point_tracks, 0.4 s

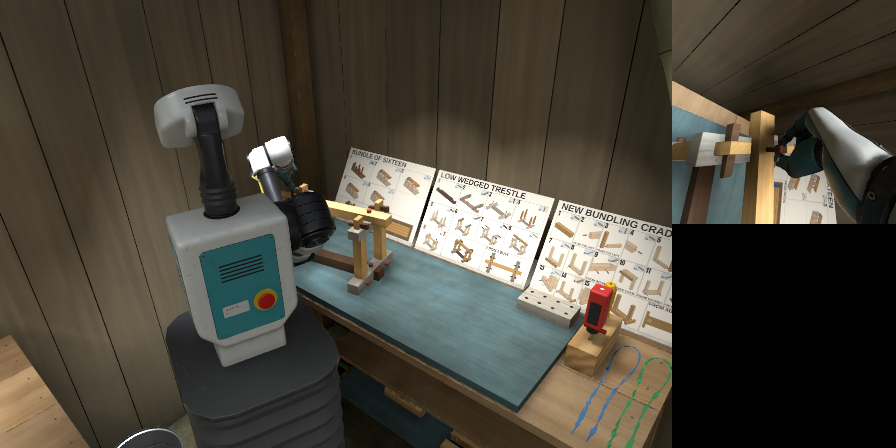R -151 -125 1683, 40 67 62, -47 -44 77, 2, tips 15 36 124, 16 61 125, 6 44 64, -10 43 56, -22 41 51. Base. Camera 960, -7 -88 -47
0: (273.5, 159.5, 1.608)
1: (291.7, 187.3, 1.675)
2: (289.1, 184.9, 1.692)
3: (0.015, 0.036, 0.124)
4: (0.016, 0.061, 0.125)
5: (0.006, 0.044, 0.064)
6: (-0.010, 0.043, 0.056)
7: (-0.022, 0.041, 0.051)
base: (0.000, 0.000, 0.000)

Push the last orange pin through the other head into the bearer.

0: (273.8, 162.8, 1.613)
1: (291.8, 190.3, 1.680)
2: (289.5, 188.0, 1.695)
3: (0.014, 0.042, 0.122)
4: (0.016, 0.055, 0.123)
6: (-0.010, 0.042, 0.057)
7: (-0.021, 0.041, 0.052)
